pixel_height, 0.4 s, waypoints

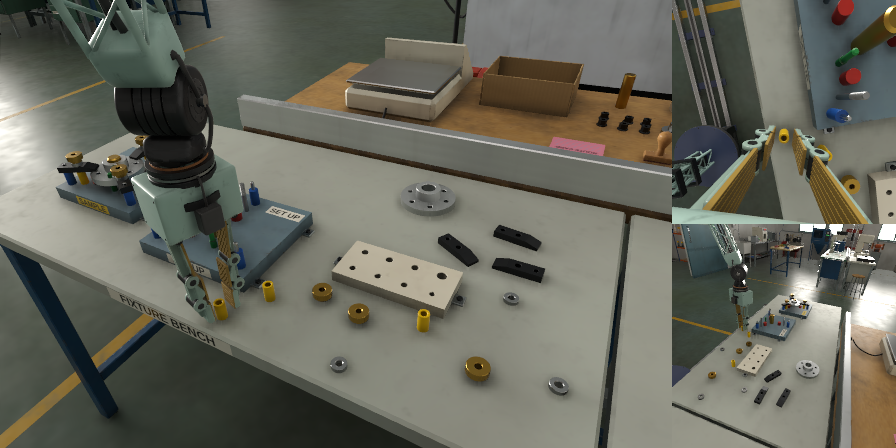R -221 539 554, 0 100 0, 74 0 67, 35. Base. Camera 579, -3 58 81, 100 5 0

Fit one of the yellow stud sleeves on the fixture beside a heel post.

R218300036500500500500 B500500500
